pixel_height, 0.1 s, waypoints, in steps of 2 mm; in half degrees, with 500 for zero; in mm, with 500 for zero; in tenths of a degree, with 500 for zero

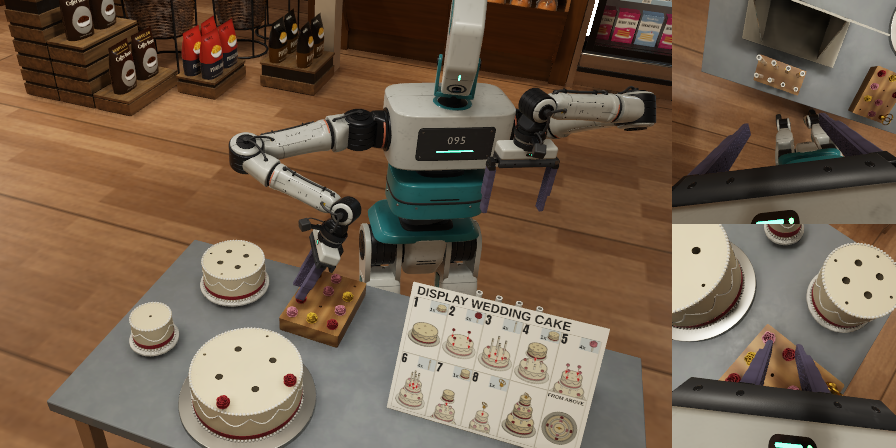R -50 1081 1206, -42 90 -8, -17 1 99, 42. L 452 812 1221, 0 100 0, -99 0 -11, 128. Base. Camera 1979, 2 59 81, 100 -4 0

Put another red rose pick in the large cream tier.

R299285447501501500500 L511205584 B501500500
